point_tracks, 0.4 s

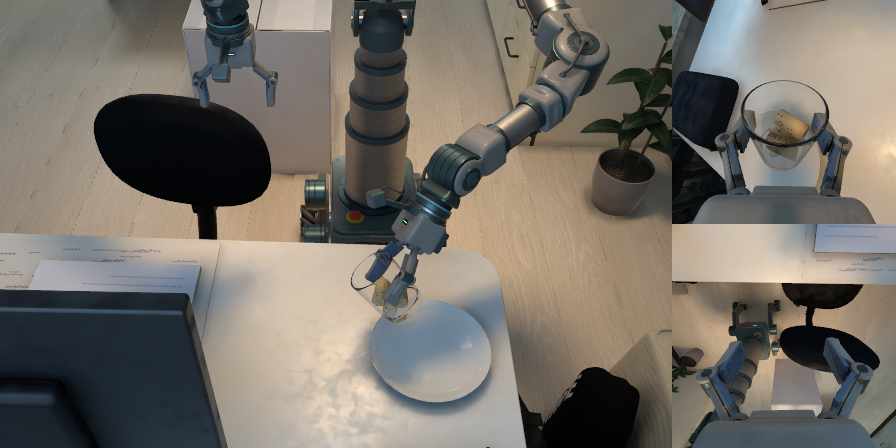R -162 -201 1134, 0 69 72, -100 1 0, 96. L 73 101 1090, -51 85 12, -27 -30 92, 75. Camera 1700, 0 -69 -72
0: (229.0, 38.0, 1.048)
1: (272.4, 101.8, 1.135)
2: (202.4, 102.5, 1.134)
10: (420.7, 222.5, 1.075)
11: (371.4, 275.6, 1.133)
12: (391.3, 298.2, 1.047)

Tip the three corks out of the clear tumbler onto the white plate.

0: (229.1, 37.9, 1.048)
1: (272.3, 101.8, 1.135)
2: (202.4, 102.4, 1.134)
10: (473.7, 243.0, 1.046)
11: (432.8, 304.3, 1.103)
12: (451.2, 322.8, 1.020)
